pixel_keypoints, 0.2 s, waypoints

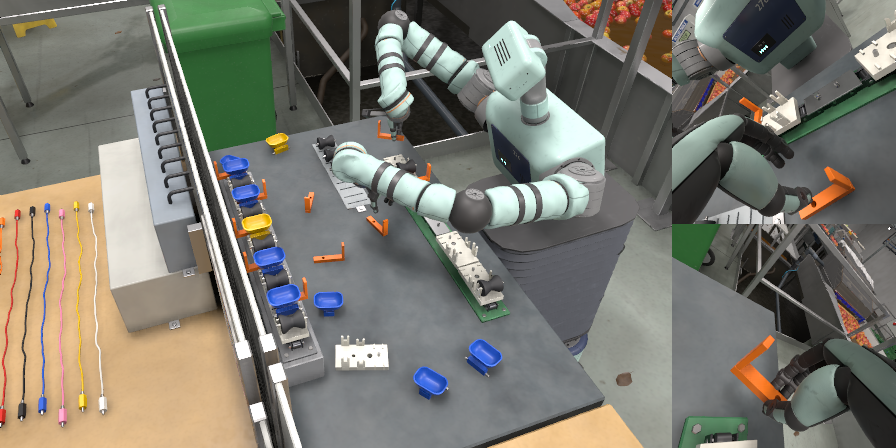R 169 -255 1692, 2 73 69, 26 -67 70, 9, tips 13 28 104, 18 49 105, 4 50 105. L 117 -48 1481, 3 74 68, -75 46 -47, 33, tips 13 -16 104, 18 -62 106, 3 -62 105. Base. Camera 1904, -2 -73 -68

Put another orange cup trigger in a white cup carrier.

R559323480558381482556375479t501515495i499490496m500494498 L535404519525466519542455516t500500500i500499500m500500500 B500500499
